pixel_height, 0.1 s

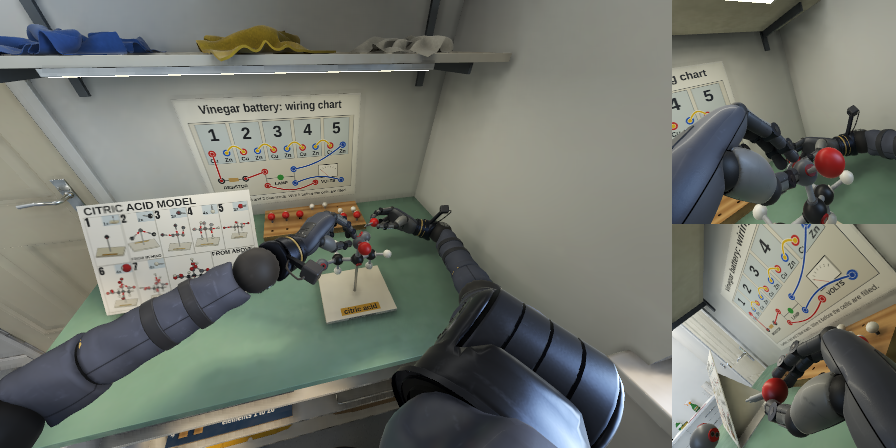R 136 454 584, -90 -3 -43, -42 -19 89, 21, tips 16 28 124, 23 65 125, 6 64 125, -10 43 56, -22 42 51. L 29 347 383, 63 68 38, -23 63 -74, 4, tips 15 -37 124, 23 -56 126, 6 -56 125, -10 -40 66, -22 -39 60. Base. Head -42 38. Camera 582, 0 62 78, 100 0 0

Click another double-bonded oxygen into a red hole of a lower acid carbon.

R379225129495484500485t501508498i499496499m500497499r500499500l500500500 L347238236500500500499t500499500i500500500m500500500r500500500l500500500 B500500500 E500500
